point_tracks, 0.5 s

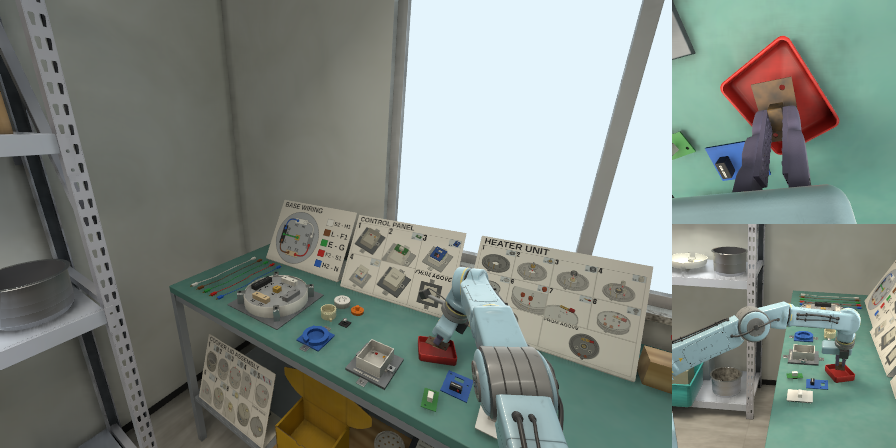R 291 317 853, -24 85 47, 58 -26 77, 11. Base. Camera 1474, 0 -95 -31
0: (457.2, 305.1, 0.797)
1: (437.0, 339.1, 0.841)
2: (440.5, 333.1, 0.865)
base: (0.000, 0.000, 0.000)

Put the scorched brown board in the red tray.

0: (456.0, 314.0, 0.807)
1: (436.8, 346.0, 0.856)
2: (439.1, 342.0, 0.872)
